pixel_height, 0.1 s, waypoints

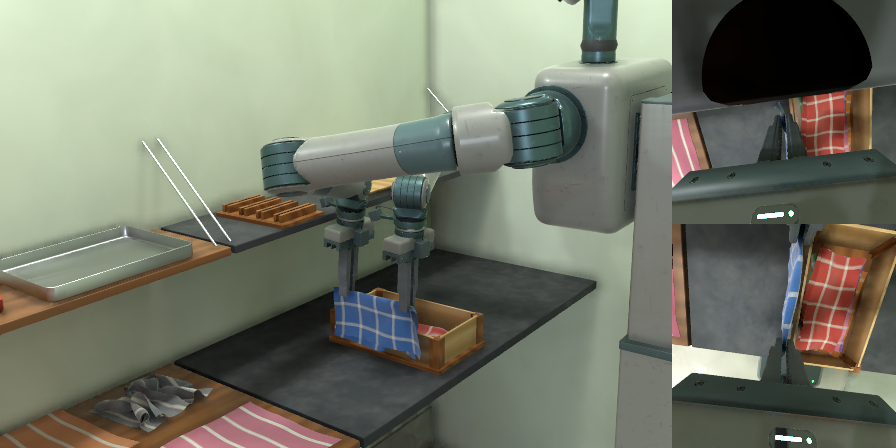R 132 658 1661, -4 100 3, 65 0 76, 9. L 1 658 1772, -8 99 6, 64 0 77, 9. Base. Camera 816, -1 27 96, 100 4 0

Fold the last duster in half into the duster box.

R409307147500500499496 L349291147500501500496 B500500500
